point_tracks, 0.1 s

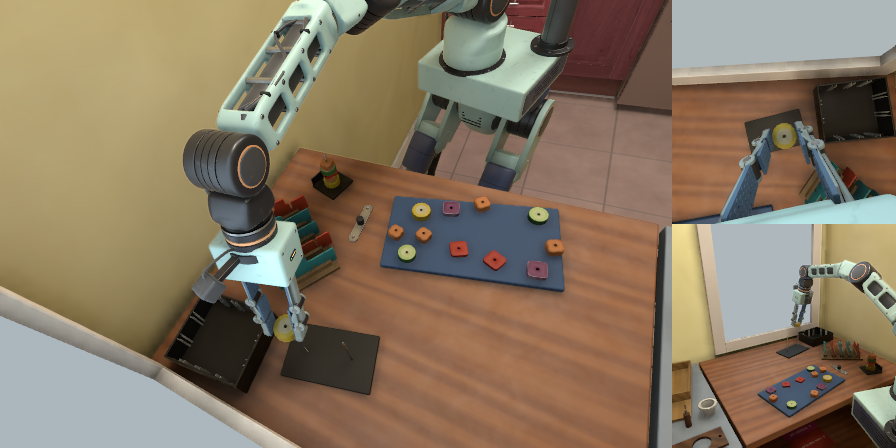R -80 152 565, 12 77 62, -96 -8 28, 39. Base. Camera 689, -19 -57 -80
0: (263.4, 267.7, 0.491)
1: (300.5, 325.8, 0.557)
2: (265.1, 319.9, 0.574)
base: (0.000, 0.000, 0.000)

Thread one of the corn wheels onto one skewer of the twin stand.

0: (268.3, 271.7, 0.511)
1: (302.2, 327.1, 0.578)
2: (270.6, 321.7, 0.593)
